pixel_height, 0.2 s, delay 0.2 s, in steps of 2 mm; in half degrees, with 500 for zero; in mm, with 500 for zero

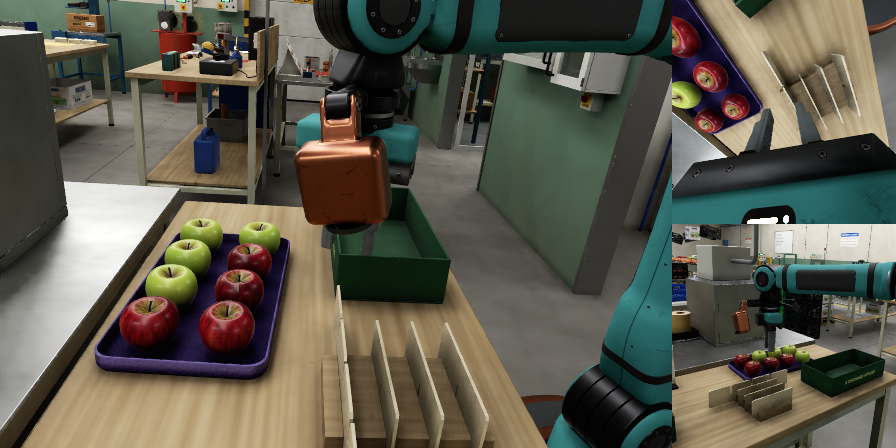R 30 213 474, 0 100 1, 97 0 -25, 32. Camera 1238, 3 39 92, 100 -8 0

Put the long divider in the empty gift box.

R351302493499468500500
